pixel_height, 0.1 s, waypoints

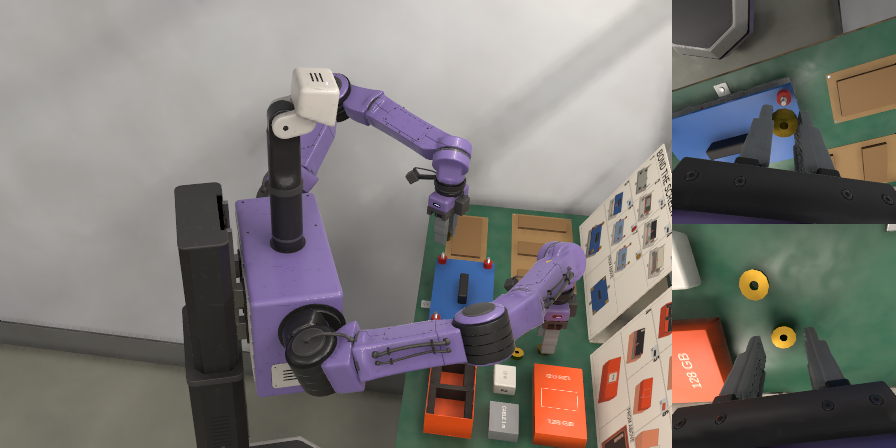R 443 1287 1348, 0 100 0, 5 0 100, 42. L 249 1198 1596, 0 100 0, 61 0 79, 25. Base. Camera 1325, 0 59 81, 100 0 0

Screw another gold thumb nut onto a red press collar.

R544344020500500500500 L444233129499501500475 B500500500
